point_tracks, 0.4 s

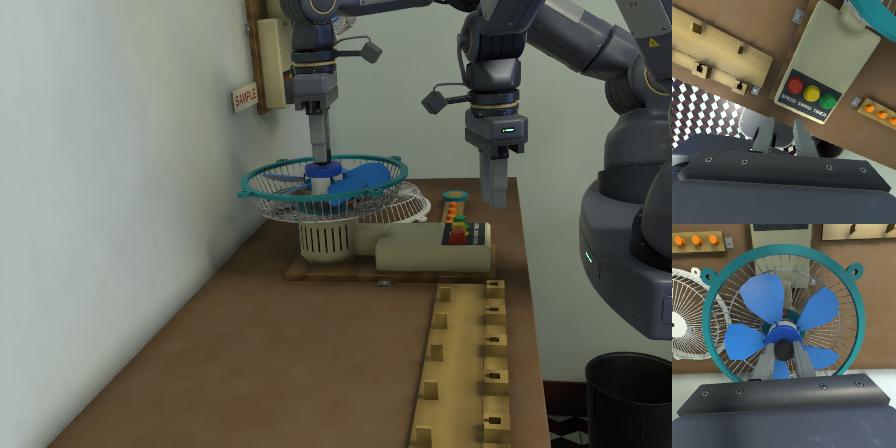R -22 -111 1041, 7 95 31, -16 32 -93, 26. L 226 -39 975, 7 95 31, -13 -30 94, 28. Base. Camera 407, -8 -95 -31
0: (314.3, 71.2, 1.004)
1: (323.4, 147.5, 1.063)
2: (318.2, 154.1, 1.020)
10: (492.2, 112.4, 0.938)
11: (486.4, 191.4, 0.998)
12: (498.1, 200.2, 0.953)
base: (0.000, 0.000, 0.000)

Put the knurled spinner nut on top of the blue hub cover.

0: (314.9, 71.8, 1.004)
1: (331.9, 149.1, 1.050)
2: (310.9, 153.4, 1.032)
10: (492.3, 112.5, 0.938)
11: (486.4, 191.5, 0.998)
12: (498.1, 200.3, 0.953)
